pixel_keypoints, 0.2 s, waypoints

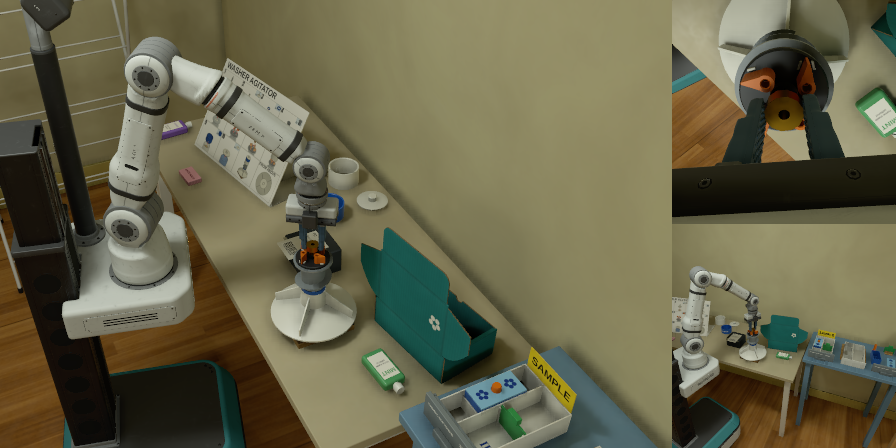R -53 44 1808, -1 78 63, 99 9 -10, 29. Base. Camera 1409, 1 -78 -62

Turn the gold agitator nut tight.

R474465500470523503481533496 B500500500
